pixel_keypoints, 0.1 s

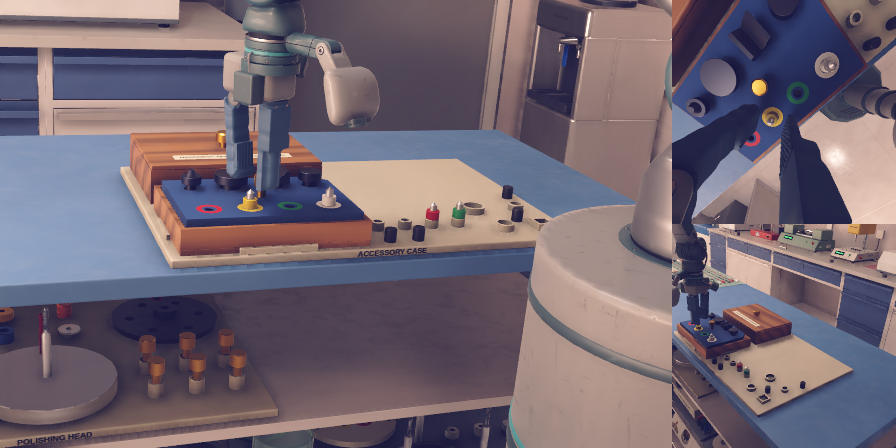R -87 -56 1237, -7 94 33, 75 27 -60, 31. Base. Camera 455, 8 -94 -33

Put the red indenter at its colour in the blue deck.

R459270508441406509467421506 B500500500
